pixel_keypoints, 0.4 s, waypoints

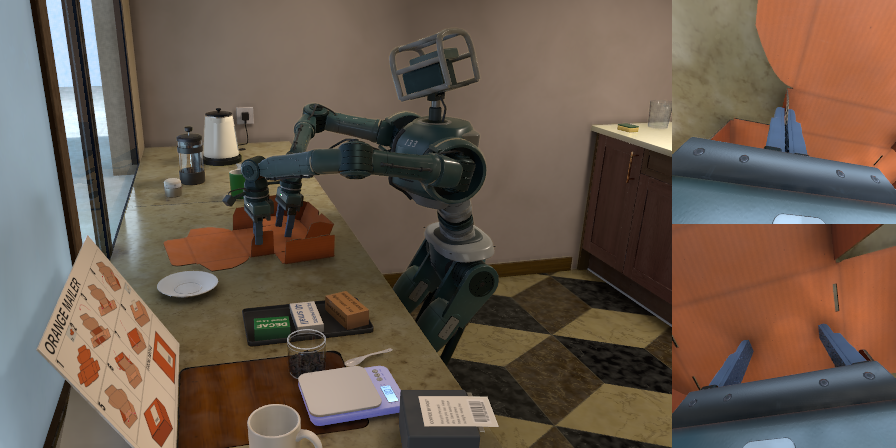R -165 13 1933, -18 95 27, -37 -32 87, 90. L -220 45 1743, 0 94 35, -37 -32 87, 2. Base. Camera 692, 0 -94 -34

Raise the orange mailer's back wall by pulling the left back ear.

R453459503453522503443504503 L432453505430512500431515505 B500500500
